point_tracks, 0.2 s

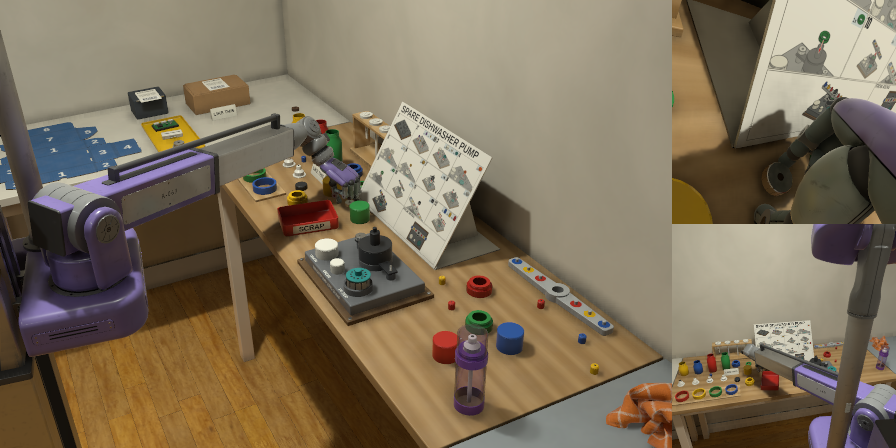R 32 -65 2108, 4 87 50, 91 18 -38, 18, tips 15 22 122, 15 74 123, 7 36 87, -9 31 78, -19 32 70. Base. Camera 1856, -5 -86 -50
0: (344.9, 161.1, 2.048)
1: (340.3, 198.8, 2.115)
2: (352.7, 201.0, 2.100)
3: (0.015, 0.022, 0.122)
4: (0.015, 0.074, 0.123)
5: (0.007, 0.036, 0.087)
6: (-0.009, 0.031, 0.078)
7: (-0.019, 0.032, 0.070)
base: (0.000, 0.000, 0.000)

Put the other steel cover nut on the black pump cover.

0: (345.0, 155.9, 2.040)
1: (340.3, 193.8, 2.107)
2: (352.7, 196.1, 2.093)
4: (0.015, 0.073, 0.123)
5: (0.006, 0.036, 0.087)
7: (-0.017, 0.032, 0.070)
